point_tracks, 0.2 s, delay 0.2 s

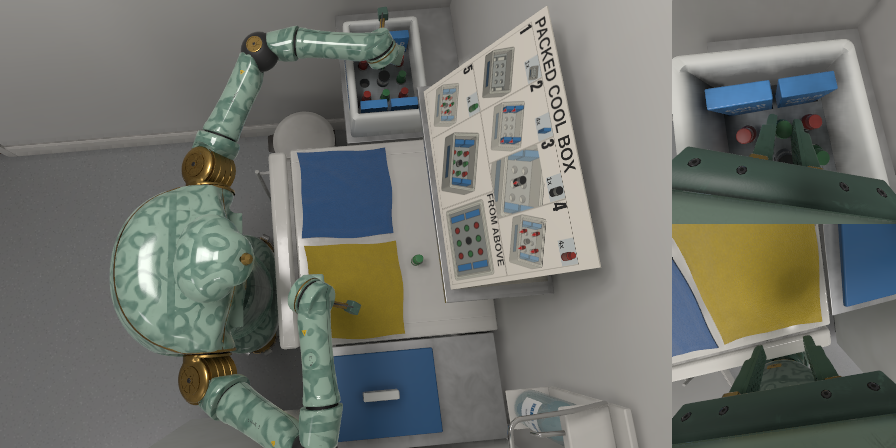R -47 186 1111, 0 21 98, 5 98 -21, 50. L 130 -471 1296, 14 -30 94, 96 29 -6, 20. Base. Camera 1277, 0 -21 -98
0: (312.7, 299.7, 0.994)
1: (314.2, 287.2, 1.119)
2: (315.5, 317.3, 1.104)
10: (380.1, 49.5, 1.183)
11: (389.5, 53.5, 1.295)
12: (375.6, 49.7, 1.297)
base: (0.000, 0.000, 0.000)

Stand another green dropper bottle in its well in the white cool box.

0: (312.3, 299.7, 0.994)
1: (314.0, 287.2, 1.118)
2: (315.3, 317.3, 1.104)
10: (379.5, 50.7, 1.189)
11: (385.4, 53.7, 1.301)
12: (378.4, 51.8, 1.303)
